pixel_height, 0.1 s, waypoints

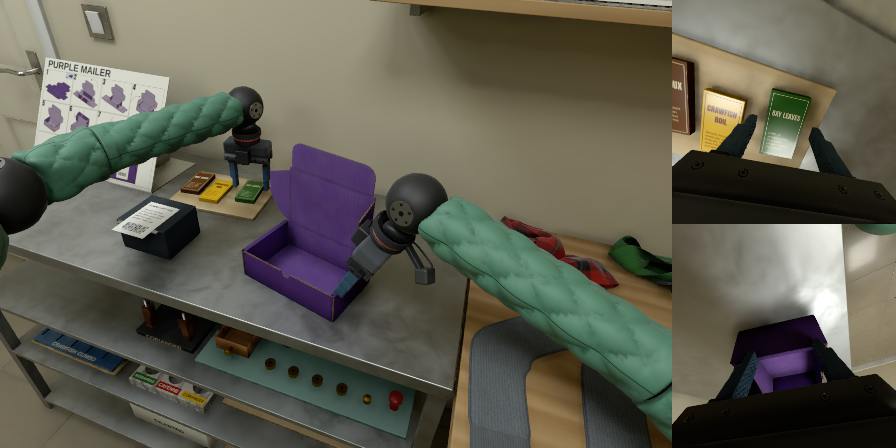R 56 488 535, -35 91 24, -55 0 -83, 75. L -200 525 923, 0 100 1, 99 0 -16, 73. Base. Camera 563, 3 57 82, 100 -5 0

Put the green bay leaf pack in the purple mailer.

R352280062499500498501 L250185031499497500500 B500500500
